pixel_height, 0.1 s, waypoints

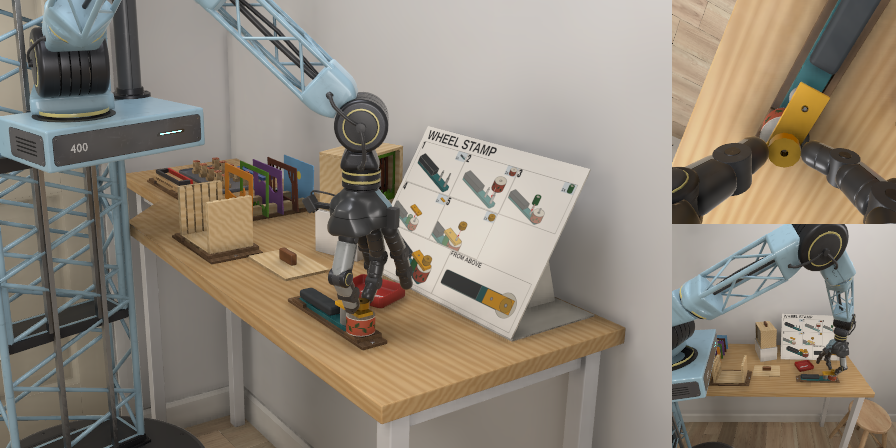R 38 532 1324, 0 100 0, 54 0 84, 25, tips 0 -25 176, 30 96 176, 0 24 178, -30 99 175. Base. Camera 609, 0 30 95, 100 0 0

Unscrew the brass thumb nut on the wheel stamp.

R359291081500566500503t500497500i500499500m500503500r500499500 B501500500
